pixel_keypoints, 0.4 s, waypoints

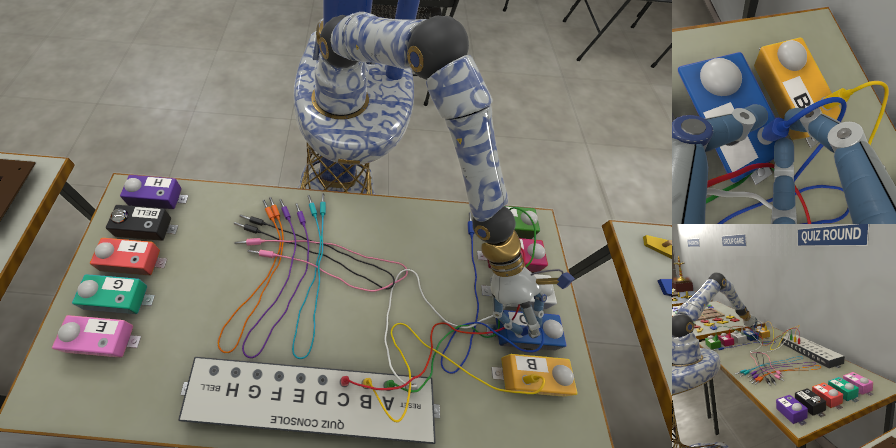R 400 216 752, 42 86 29, -82 49 -30, 21, tips 0 -24 146, 10 3 148, -17 10 146. Base. Camera 844, 3 -49 -87

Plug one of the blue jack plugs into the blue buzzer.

R670588525688652520682660529t500517493i475489483m521487487 B500500500
